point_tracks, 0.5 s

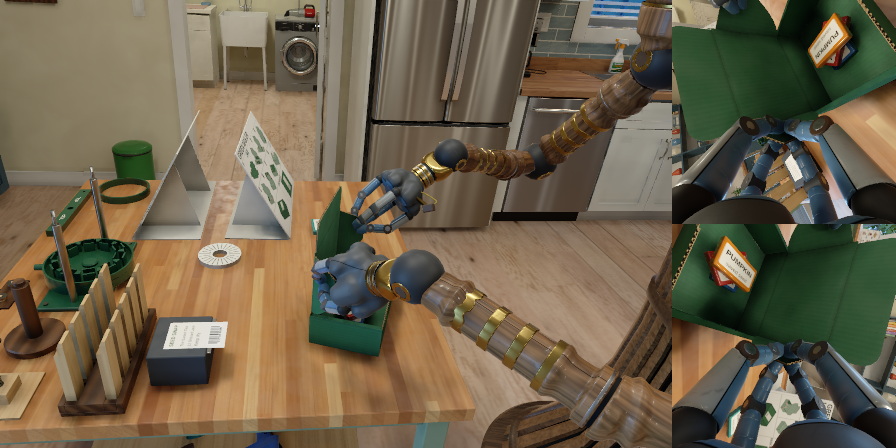R 55 -1 1200, -80 59 -4, -59 -79 15, 4, tips 0 -12 179, 11 0 178, -3 12 179, -12 0 179. L -15 114 980, -48 13 87, 77 53 35, 3, tips 0 11 178, 11 0 177, -2 -11 178, -13 0 177. Base. Camera 748, 5 -88 -48
0: (397.1, 193.5, 1.204)
1: (360.6, 226.7, 1.198)
2: (354.6, 218.7, 1.202)
3: (0.000, -0.012, 0.179)
4: (0.011, 0.000, 0.178)
5: (-0.003, 0.012, 0.179)
6: (-0.012, 0.000, 0.179)
10: (359.1, 278.8, 0.876)
11: (331.7, 283.3, 0.984)
12: (322.7, 277.6, 0.976)
13: (0.000, 0.011, 0.178)
14: (0.011, 0.000, 0.177)
15: (-0.002, -0.011, 0.178)
16: (-0.013, 0.000, 0.177)
base: (0.000, 0.000, 0.000)

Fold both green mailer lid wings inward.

0: (407.7, 209.6, 1.162)
1: (365.1, 237.5, 1.178)
2: (361.4, 230.3, 1.183)
3: (0.000, 0.003, 0.170)
4: (-0.004, 0.001, 0.169)
5: (0.003, -0.010, 0.165)
6: (0.010, 0.000, 0.166)
10: (383.2, 271.8, 0.920)
11: (342.3, 280.8, 1.011)
12: (335.4, 277.4, 0.999)
13: (0.000, 0.000, 0.170)
14: (-0.006, 0.000, 0.166)
15: (0.000, 0.008, 0.165)
16: (0.006, 0.000, 0.166)
